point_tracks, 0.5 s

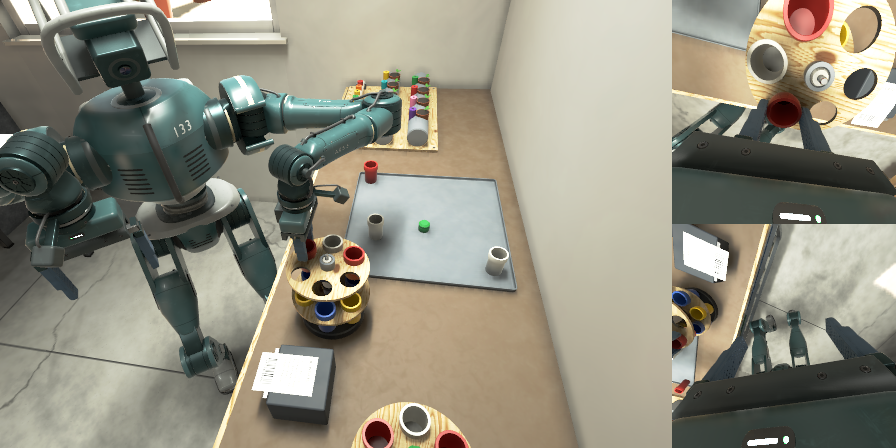R -349 79 593, 6 72 69, -88 36 -30, 110. L -65 47 807, 7 72 69, -18 69 -70, 44. Base. Camera 777, -6 -72 -69
0: (70.2, 217.5, 0.511)
1: (154.6, 257.6, 0.612)
2: (66.6, 290.9, 0.574)
10: (296.8, 202.6, 0.724)
11: (300.7, 256.6, 0.784)
12: (307.8, 234.5, 0.829)
base: (0.000, 0.000, 0.000)

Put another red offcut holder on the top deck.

0: (70.2, 217.4, 0.511)
1: (154.5, 257.5, 0.613)
2: (66.6, 290.8, 0.574)
10: (297.5, 205.8, 0.730)
11: (302.1, 257.0, 0.794)
12: (307.8, 239.0, 0.831)
